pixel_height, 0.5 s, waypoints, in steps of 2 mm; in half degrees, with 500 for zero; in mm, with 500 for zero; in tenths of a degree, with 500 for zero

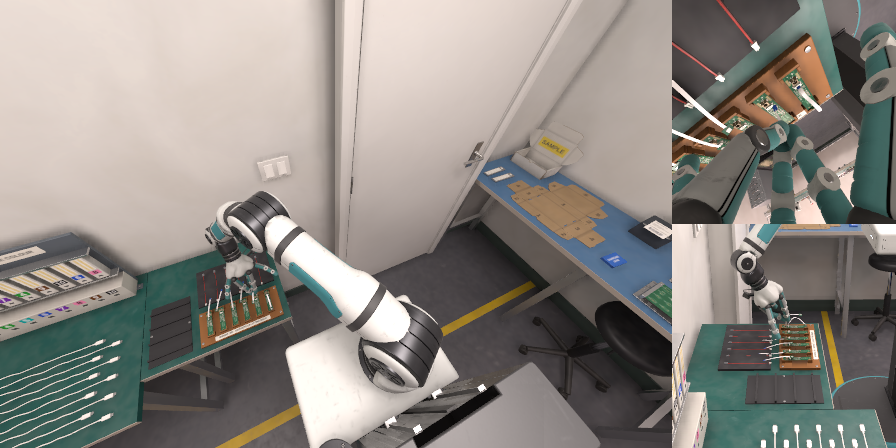R -315 853 372, 32 84 -43, 33 -53 -78, 0, tips 0 -5 148, 97 -32 141, 6 4 150, -6 5 150, -98 -32 141. Base. Camera 1731, 0 77 63, 100 0 0

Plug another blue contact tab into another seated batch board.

R251291437502501498501t500507495i500500500m493493496r507493495l500500499 B500500500
